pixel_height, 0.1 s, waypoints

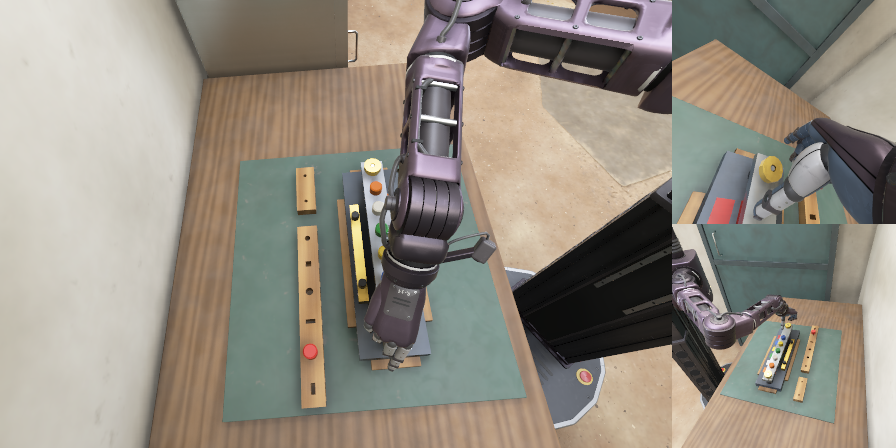R 70 504 91, 0 100 0, -30 0 -96, 55, tips 13 -5 105, 15 86 105, 4 38 74, -8 34 56, -18 33 50. Base. Camera 599, -3 89 46, 100 3 0

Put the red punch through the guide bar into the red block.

R397330095500499500506t500495498i498503499m501499489l500500499 B500500500
